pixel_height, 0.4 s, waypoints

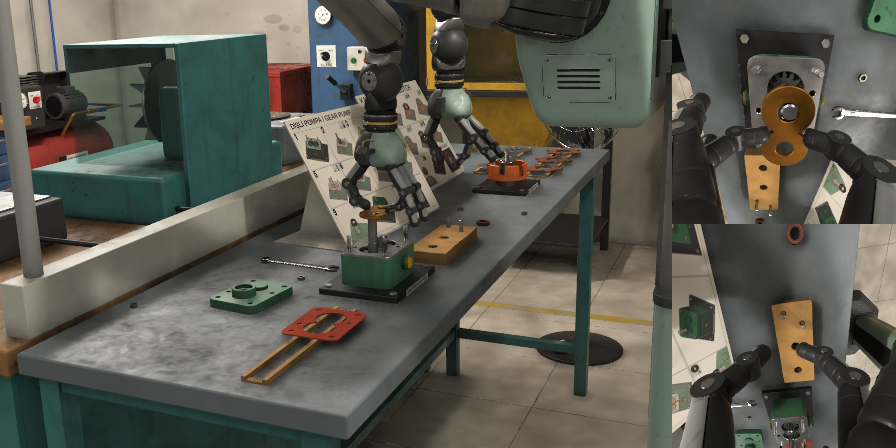R 226 337 1824, 0 100 0, 88 0 -48, 24, tips 0 -22 144, 23 102 129, 0 20 146, -23 101 131. L 63 375 1533, -4 100 1, -89 -4 46, 29, tips 0 27 130, 23 -78 145, 0 -20 131, -23 -78 145. Base. Camera 511, -1 25 97, 100 4 0

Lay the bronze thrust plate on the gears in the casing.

R448157174500500500501t500500500i500500500m500500499r500502499 L378215126500500500485t500492496i500500500m500511495r500500500 B500500500
